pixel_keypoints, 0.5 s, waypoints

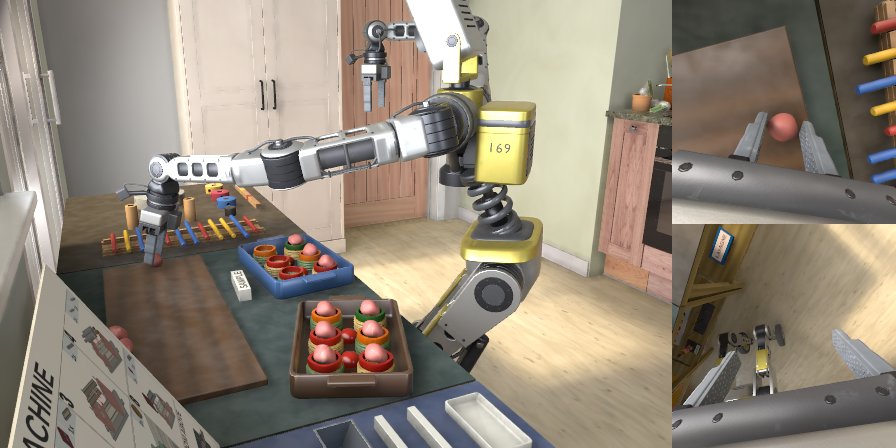R 116 -353 1737, 2 95 30, 38 -29 88, 110. L -415 70 1329, -24 92 32, 10 -30 95, 40. Base. Camera 502, -2 -95 -30

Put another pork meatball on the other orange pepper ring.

R538260500 L326472500323539498314551503 B500500500
